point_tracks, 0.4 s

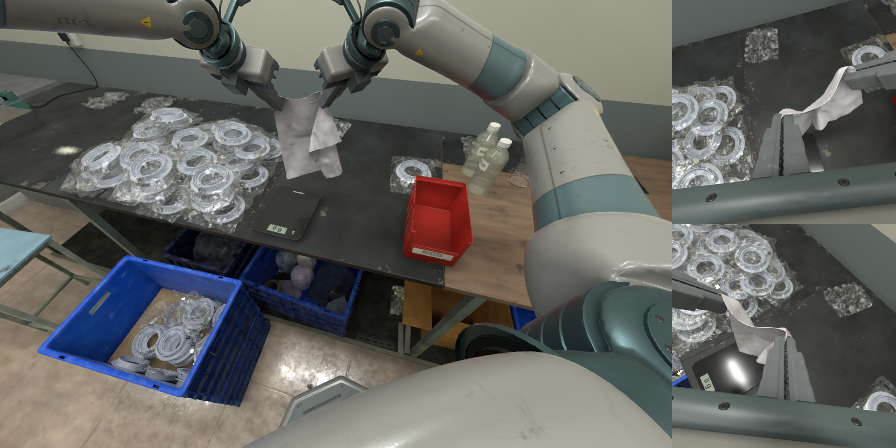R -25 -296 572, -39 2 92, 83 -43 36, 2. L -141 -288 571, 24 1 97, 93 30 -23, 2. Camera 1506, 0 -64 -77
0: (346.3, 69.3, 0.462)
1: (320.7, 100.9, 0.568)
2: (328.4, 98.7, 0.576)
10: (245.8, 71.6, 0.454)
11: (279.9, 103.6, 0.569)
12: (272.1, 102.0, 0.573)

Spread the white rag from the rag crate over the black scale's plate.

0: (346.2, 91.7, 0.480)
1: (314.1, 114.4, 0.576)
2: (322.1, 111.2, 0.587)
10: (229.1, 52.3, 0.440)
11: (273.8, 94.1, 0.545)
12: (268.2, 91.6, 0.553)
